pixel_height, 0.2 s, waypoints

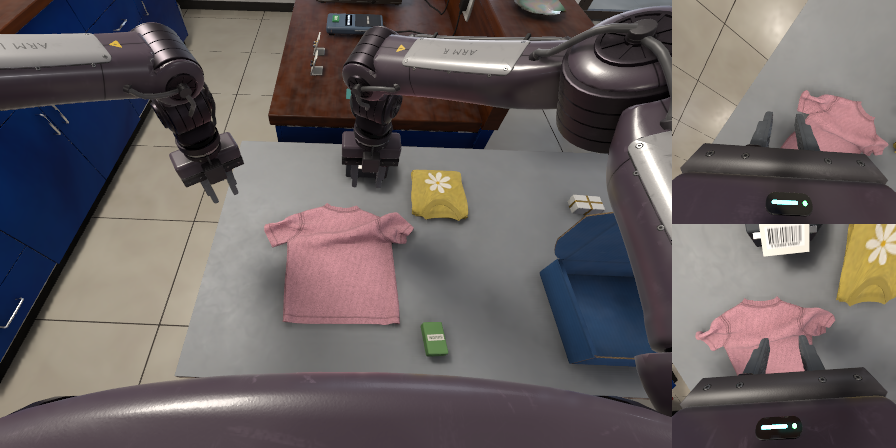R 73 537 454, 1 100 0, 100 -1 -4, 41. L -227 515 403, 0 100 0, 85 0 52, 31. Base. Head 0 57. Camera 705, 1 84 54, 100 -1 0

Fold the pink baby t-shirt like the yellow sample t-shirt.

R370180168501500502500 L227191193500500501500 B500497499 E498500
